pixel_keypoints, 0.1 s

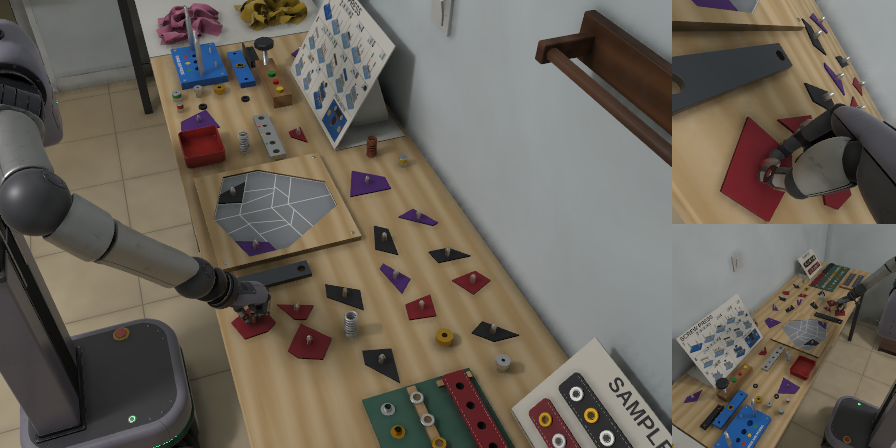R -158 176 1265, 1 73 68, 86 -35 37, 1, tips 13 29 105, 13 49 106, 6 37 56, -8 34 50. Base. Camera 1002, -1 -73 -68

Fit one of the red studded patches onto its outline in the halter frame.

R411570498413636499421631497t501509498i501491497m500500500r500501499
